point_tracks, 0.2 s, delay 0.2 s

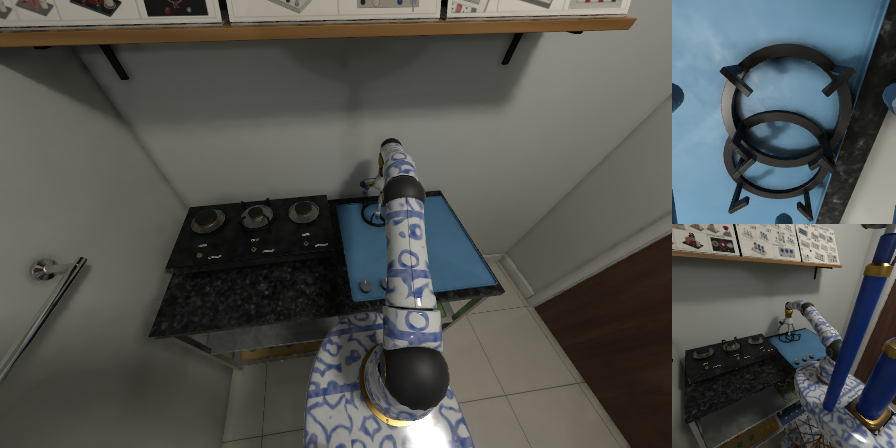R 192 -95 964, 1 65 76, 27 -74 62, 142, tips 0 -89 143, 77 44 143, -77 44 143. Base. Camera 761, 0 -65 -76
0: (383.9, 178.7, 0.873)
1: (376.7, 214.4, 0.914)
2: (382.1, 188.9, 1.014)
3: (0.000, -0.089, 0.143)
4: (0.077, 0.044, 0.143)
5: (-0.077, 0.044, 0.143)
base: (0.000, 0.000, 0.000)

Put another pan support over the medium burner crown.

0: (381.6, 179.1, 0.873)
1: (376.2, 214.8, 0.916)
2: (380.8, 188.6, 1.015)
3: (0.000, -0.088, 0.143)
4: (0.076, 0.044, 0.143)
5: (-0.076, 0.044, 0.143)
